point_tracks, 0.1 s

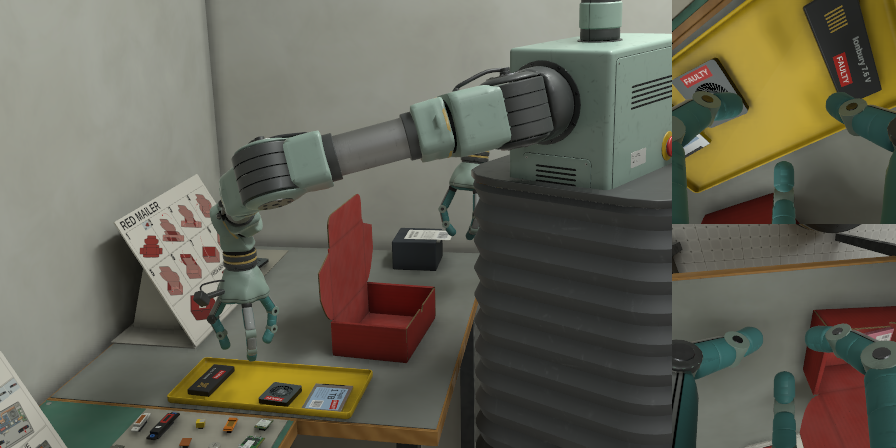R 280 16 1945, -11 99 10, -72 -1 -70, 38, tips 0 -27 146, 23 13 147, -23 14 146. L -160 217 1630, 6 96 28, -96 -3 29, 70, tips 0 44 147, 37 -22 147, -37 -21 146. Base. Camera 1520, -5 -96 -28
0: (471.4, 175.2, 1.933)
1: (472.3, 230.3, 1.966)
2: (455.9, 230.2, 1.925)
3: (0.000, -0.027, 0.146)
4: (0.023, 0.013, 0.147)
5: (-0.023, 0.014, 0.146)
10: (241.2, 280.5, 1.597)
11: (224.1, 341.1, 1.643)
12: (270.3, 344.3, 1.617)
13: (0.000, 0.044, 0.147)
14: (0.037, -0.022, 0.147)
15: (-0.037, -0.021, 0.146)
base: (0.000, 0.000, 0.000)

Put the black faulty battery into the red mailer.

0: (471.4, 175.3, 1.933)
1: (472.4, 230.4, 1.966)
2: (455.9, 230.3, 1.925)
10: (213.4, 284.2, 1.605)
11: (196.9, 344.1, 1.653)
12: (242.1, 348.1, 1.624)
13: (0.000, 0.043, 0.147)
15: (-0.038, -0.022, 0.146)
